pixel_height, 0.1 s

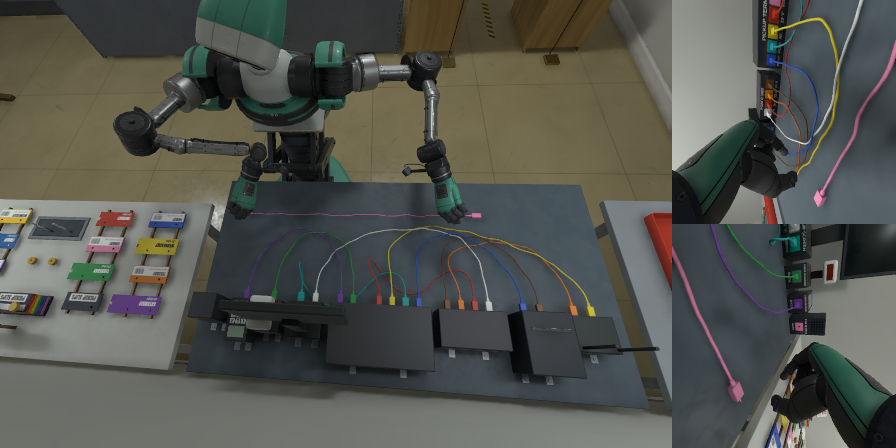R -403 864 454, -69 72 -10, 15 0 -99, 14, tips 15 26 124, 15 67 126, 6 44 74, -10 40 66, -21 39 60. L 308 864 412, 67 72 -17, 24 0 97, 14, tips 15 -26 125, 15 -67 126, 6 -43 74, -10 -40 66, -21 -39 59. Base. Camera 939, -8 91 41, 100 8 0

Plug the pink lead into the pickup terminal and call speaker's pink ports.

R239206072500514501501t500500500i500500500m500500500r500499500l500500500 L471210070500486499499t500500500i500501500m500500500r500500500l500500500 B500500500
